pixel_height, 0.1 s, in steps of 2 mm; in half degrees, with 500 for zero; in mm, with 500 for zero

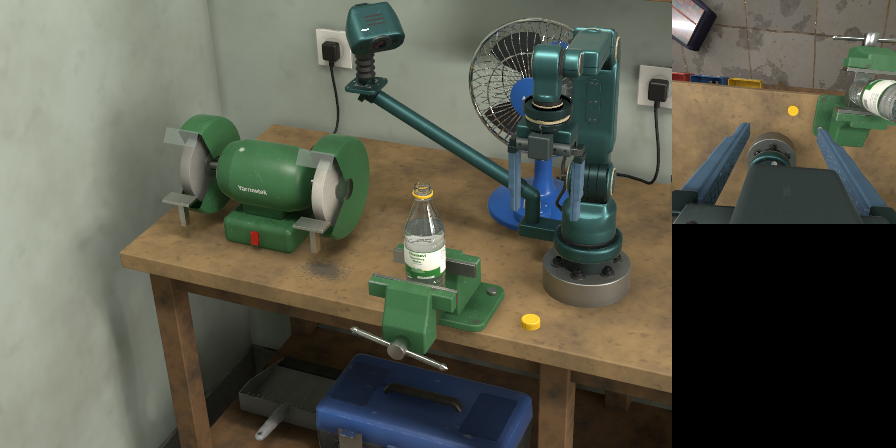R 255 837 1464, 0 100 0, -89 0 45, 80. Camera 1888, -3 50 87, 100 7 0

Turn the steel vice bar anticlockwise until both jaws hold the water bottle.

R544206525500500500488
